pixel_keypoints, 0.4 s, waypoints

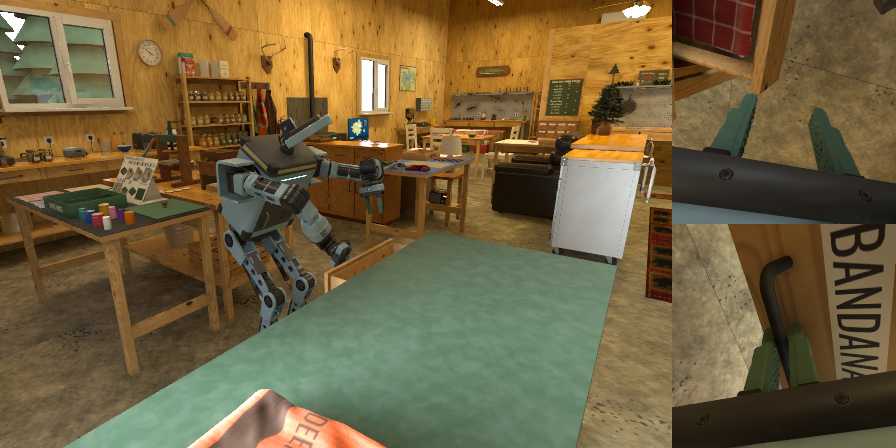R 90 201 1733, 71 60 -37, 37 -76 -53, 10. L 183 -60 1850, 16 98 8, -76 8 64, 49. Base. Camera 1374, -2 -96 -29

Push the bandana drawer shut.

R522550461542579458544575461 L534442500532480500544478500 B500500500
